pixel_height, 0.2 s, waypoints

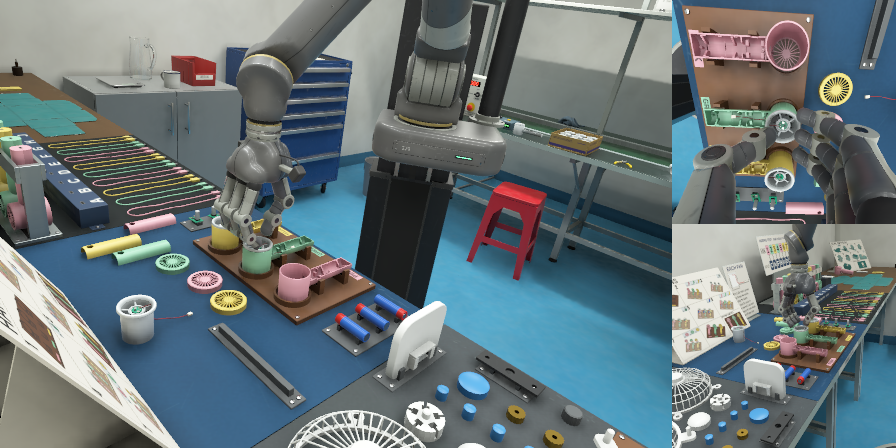R -97 403 812, 0 100 0, -71 0 -70, 23, tips 0 -22 174, 30 24 177, 0 24 177, -30 24 178. Base. Camera 502, 5 42 91, 99 -12 0

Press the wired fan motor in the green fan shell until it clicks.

R257228099500500500506t500495502i500501500m500501500r500501500 B500500500
